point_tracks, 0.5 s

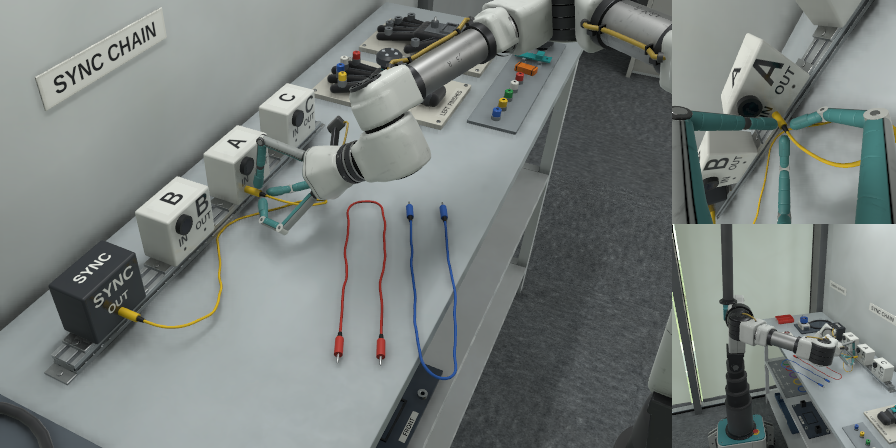R -136 -44 1119, -76 21 62, 51 78 36, 19, tips 0 -16 168, 14 8 167, -13 8 167. Base. Camera 714, 0 -77 -64
0: (305.5, 177.9, 1.045)
1: (245.3, 186.4, 1.112)
2: (258.4, 205.4, 1.126)
3: (0.000, -0.016, 0.168)
4: (0.014, 0.008, 0.167)
5: (-0.013, 0.008, 0.167)
base: (0.000, 0.000, 0.000)

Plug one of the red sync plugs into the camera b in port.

0: (326.0, 160.2, 1.011)
1: (257.2, 182.8, 1.060)
2: (274.2, 201.3, 1.079)
3: (0.000, -0.018, 0.168)
4: (0.015, 0.008, 0.167)
5: (-0.015, 0.009, 0.167)
